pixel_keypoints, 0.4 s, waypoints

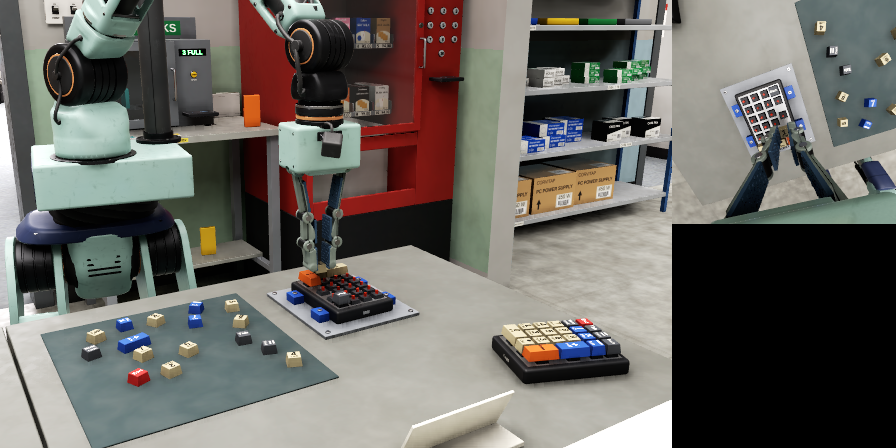R -23 41 957, -1 96 28, -89 12 -44, 15. Camera 385, 0 -96 -28

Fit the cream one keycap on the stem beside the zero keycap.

R512416536520535534501540535
